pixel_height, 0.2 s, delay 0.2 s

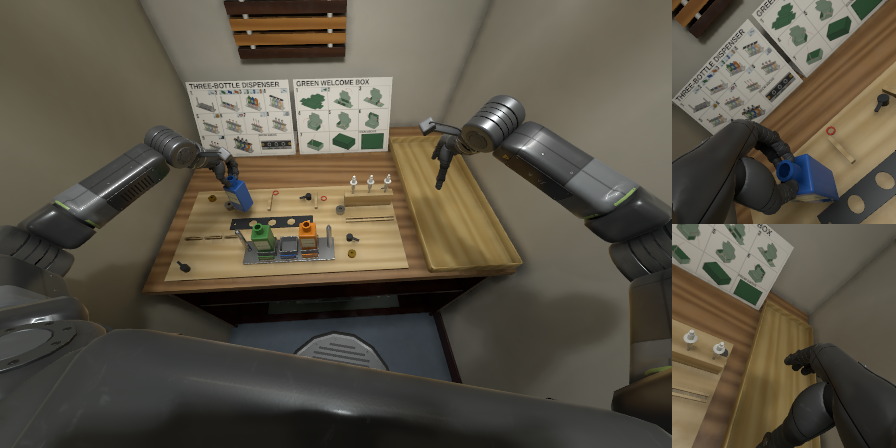R 278 418 469, 0 100 0, 20 0 98, 96, tips 15 -12 123, 21 106 124, 4 106 125, -13 107 122, -28 104 102. L -331 500 515, 0 100 0, -10 0 -100, 17, tips 15 -31 124, 24 -64 125, 6 -62 125, -10 -42 56, -22 -42 51. Base. Camera 691, 0 82 57, 100 0 0

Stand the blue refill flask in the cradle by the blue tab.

R437169273500500500500t500500500 L265181198500461500485t502480494i499510497m500510496r500500500l501501501 B500500500
